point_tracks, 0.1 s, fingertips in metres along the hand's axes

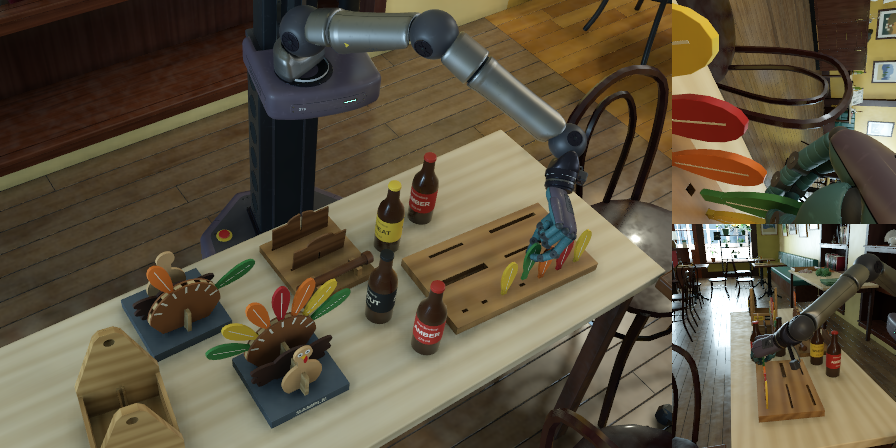R 407 59 1725, -64 72 26, 50 65 -57, 2, tips 15 38 124, 24 55 125, 7 55 125, -10 40 60, -21 40 54. Base. Camera 1401, 5 -68 -73
0: (575.6, 209.3, 1.693)
1: (530.4, 248.3, 1.731)
2: (537.1, 255.4, 1.719)
3 thumb: (0.015, 0.038, 0.124)
4 index: (0.024, 0.055, 0.125)
5 middle: (0.007, 0.055, 0.125)
6 ring: (-0.010, 0.040, 0.060)
7 little: (-0.021, 0.040, 0.054)
base: (0.000, 0.000, 0.000)

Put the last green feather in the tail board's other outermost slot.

0: (583.6, 188.3, 1.649)
1: (537.3, 229.0, 1.687)
2: (543.7, 235.6, 1.675)
3 thumb: (0.016, 0.049, 0.120)
4 index: (0.023, 0.050, 0.123)
5 middle: (0.006, 0.050, 0.123)
6 ring: (-0.010, 0.040, 0.058)
7 little: (-0.021, 0.040, 0.052)
